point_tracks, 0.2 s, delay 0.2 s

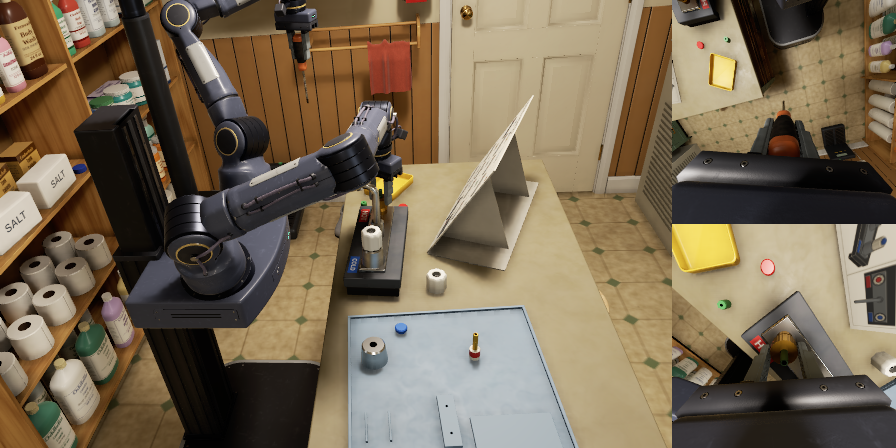R 114 -69 1412, 9 82 56, 75 31 -58, 38. L -100 -482 1572, 10 82 56, -90 -17 40, 29. Base. Camera 867, -10 -82 -57
0: (377.2, 154.2, 1.344)
1: (370.7, 192.9, 1.429)
2: (388.6, 199.4, 1.395)
10: (293.8, 9.7, 1.505)
11: (292.3, 53.1, 1.582)
12: (307.4, 53.9, 1.562)
base: (0.000, 0.000, 0.000)

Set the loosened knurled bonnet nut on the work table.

0: (377.0, 153.1, 1.344)
1: (372.1, 192.6, 1.425)
2: (387.3, 197.7, 1.397)
10: (293.9, 9.6, 1.505)
11: (296.8, 53.3, 1.576)
12: (302.9, 53.6, 1.568)
